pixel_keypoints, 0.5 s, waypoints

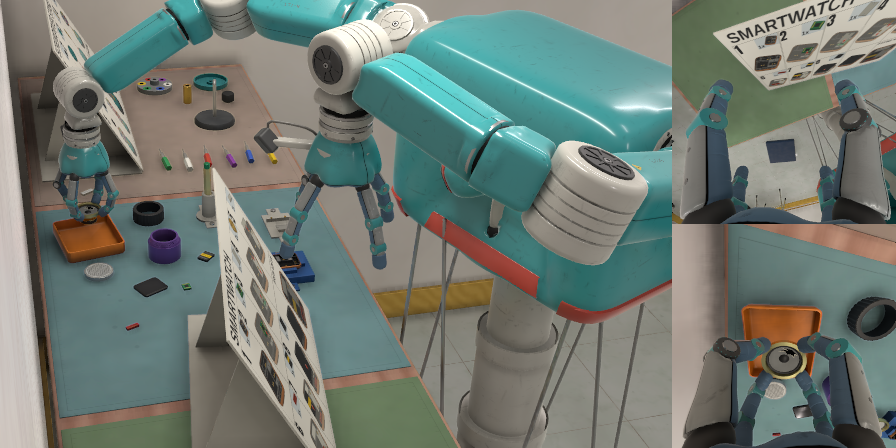R -427 -29 1827, -5 86 50, 96 18 -22, 42, tips 0 -28 122, 28 0 122, 0 27 122, -27 0 122. L 3 8 1225, -5 86 51, -61 -43 66, 126, tips 0 73 123, 73 0 123, 0 -73 123, -73 0 123. Base. Camera 991, 5 -86 -51

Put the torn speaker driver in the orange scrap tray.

R247408506239496505264503506t500510497i486500495m500486495r515500494 L508369500 B499500500
